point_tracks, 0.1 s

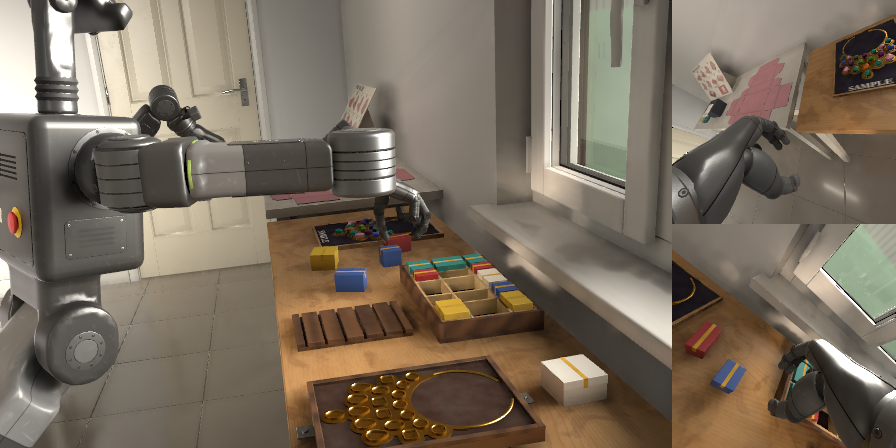R 131 18 1265, 9 96 28, 98 -13 11, 47, tips 15 15 125, 24 78 125, 6 78 126, -10 41 62, -22 40 57. L -311 -128 1609, 8 96 28, -72 25 -65, 47, tips 15 -16 125, 24 -78 125, 6 -78 126, -10 -40 66, -22 -39 59. Base. Camera 466, -8 -96 -28
0: (395.8, 173.7, 1.231)
1: (383.5, 233.9, 1.261)
2: (416.0, 229.5, 1.268)
3: (0.015, 0.015, 0.125)
4: (0.024, 0.078, 0.125)
5: (0.006, 0.078, 0.126)
6: (-0.010, 0.041, 0.062)
7: (-0.022, 0.040, 0.057)
10: (207.7, 126.7, 1.576)
11: (203.0, 176.0, 1.587)
12: (225.0, 170.8, 1.631)
13: (0.015, -0.016, 0.125)
14: (0.024, -0.078, 0.125)
15: (0.006, -0.078, 0.126)
16: (-0.010, -0.040, 0.066)
17: (-0.022, -0.039, 0.059)
base: (0.000, 0.000, 0.000)

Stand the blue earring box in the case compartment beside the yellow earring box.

0: (386.2, 172.0, 1.279)
1: (374.5, 230.1, 1.308)
2: (406.0, 225.8, 1.317)
6: (-0.010, 0.041, 0.063)
7: (-0.022, 0.040, 0.058)
10: (207.3, 126.6, 1.576)
11: (202.7, 175.8, 1.587)
12: (224.7, 170.6, 1.631)
14: (0.024, -0.078, 0.126)
17: (-0.021, -0.039, 0.058)
